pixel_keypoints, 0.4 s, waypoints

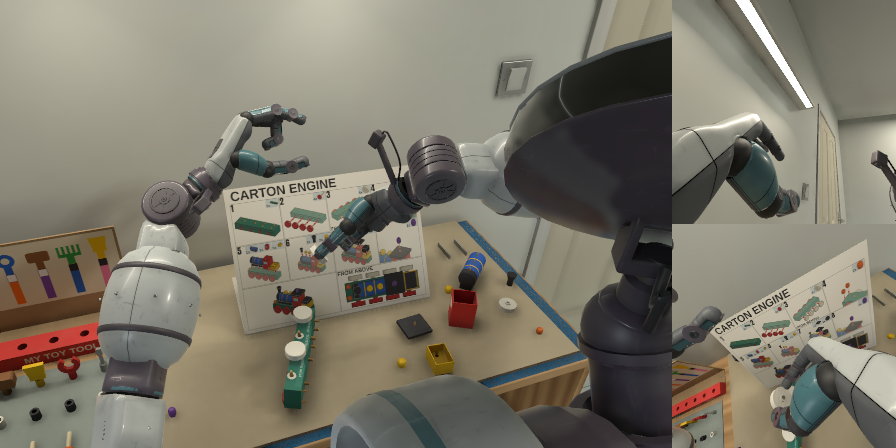R -19 46 957, -76 65 3, 6 3 100, 19, tips 21 31 153, 23 84 155, 9 55 78. L -69 -150 956, 93 -6 35, 7 100 -1, 34, tips 22 -20 153, 21 -96 154, 9 -54 93. Base. Camera 822, 2 -83 -56

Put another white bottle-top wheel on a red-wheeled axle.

R547412544490437522487442505t500507499i501493498m500500500 L394374500462399500460350500t500500500i500500500m500500500 B500500500
